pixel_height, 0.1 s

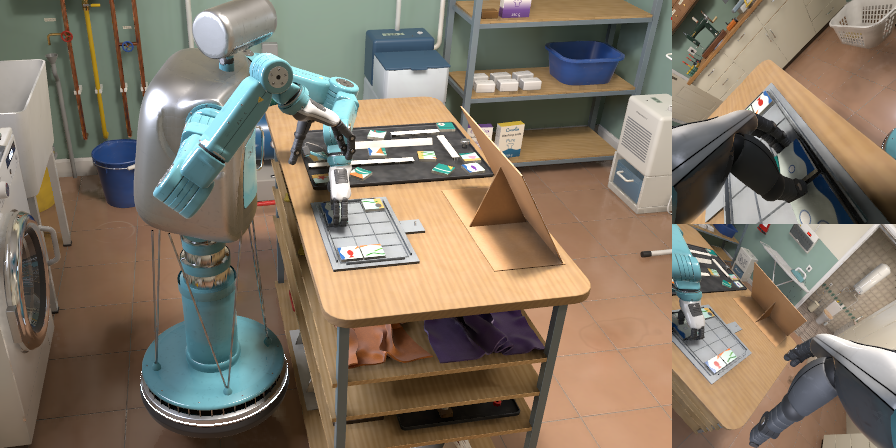R -20 688 1416, 0 100 0, 94 0 33, 96, tips 15 -12 123, 21 106 124, 4 106 125. L 22 1023 1740, -3 99 15, -21 -15 97, 50, tips 15 -12 124, 24 -77 126, 7 -77 125. Base. Camera 1050, 1 52 86, 100 -2 0

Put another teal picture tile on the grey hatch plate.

R319155362 L336215028500500500485t501495500i499503500m500502500
